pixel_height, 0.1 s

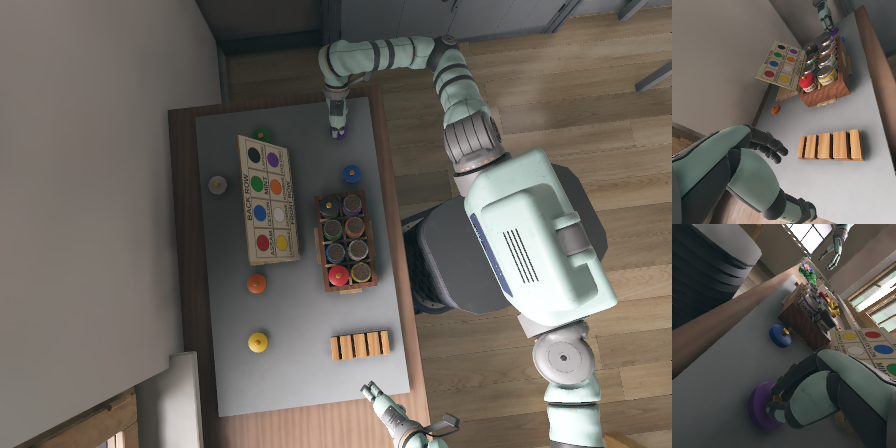R 5 1067 417, 0 100 0, -8 0 -100, 7, tips 13 28 104, 18 47 105, 4 48 105. L 103 940 -251, 0 100 -1, 79 0 -61, 59, tips 13 -3 105, 18 -75 105, 3 -75 105. Base. Camera 1105, 0 99 14, 100 0 0

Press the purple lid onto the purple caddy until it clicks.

R338127038500500500493t501508498i499495499m500498499 L383396165500500500499t500499500m500500500 B500500500
